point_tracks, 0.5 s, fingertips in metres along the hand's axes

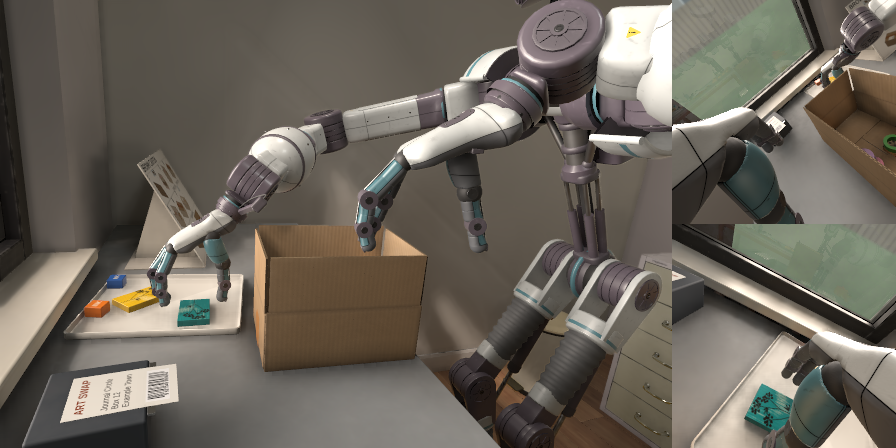R -278 137 790, -4 99 13, -95 0 -31, 84, tips 21 6 153, 30 110 155, 5 110 154. L 110 16 510, -8 96 25, 99 6 8, 119, tips 21 14 152, 30 -130 154, 6 -130 155. Base. Camera 1177, 7 -97 -25
0: (192.4, 232.3, 0.775)
1: (220.3, 291.7, 0.806)
2: (163.8, 294.6, 0.774)
3 thumb: (0.021, 0.006, 0.153)
4 index: (0.030, 0.110, 0.155)
5 middle: (0.005, 0.110, 0.154)
10: (436.5, 138.7, 0.480)
11: (475.9, 238.8, 0.516)
12: (368.2, 232.1, 0.504)
13 thumb: (0.021, 0.014, 0.152)
14 index: (0.030, -0.130, 0.154)
15 middle: (0.006, -0.130, 0.155)
base: (0.000, 0.000, 0.000)

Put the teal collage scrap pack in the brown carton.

0: (190.3, 242.0, 0.781)
1: (218.5, 300.9, 0.810)
2: (162.4, 303.6, 0.782)
3 thumb: (0.021, 0.005, 0.153)
10: (436.6, 138.7, 0.480)
11: (476.0, 238.8, 0.516)
12: (368.2, 232.1, 0.504)
15 middle: (0.006, -0.131, 0.155)
